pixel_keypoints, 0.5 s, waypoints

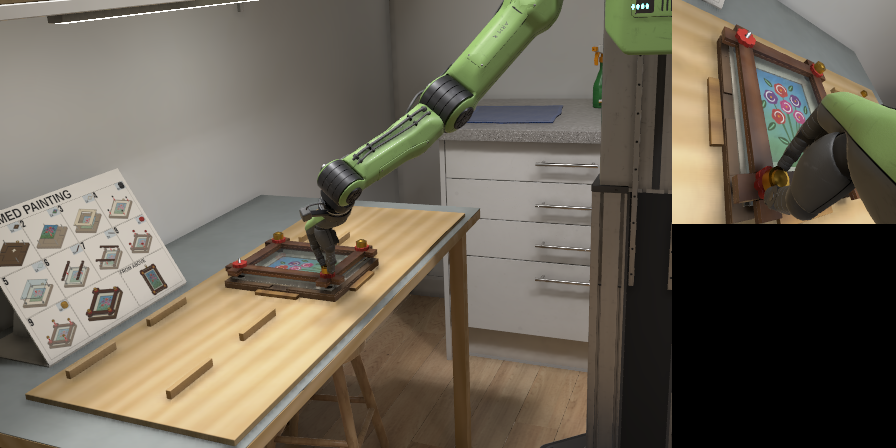R -19 83 1625, 18 92 35, -47 -24 85, 9, tips 16 30 124, 15 64 125, 7 45 63, -10 43 56. Base. Camera 648, -7 -95 -30

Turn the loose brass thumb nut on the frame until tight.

R483486485498558507481559494t499497500i500504500m500500501r500499501 B500500500
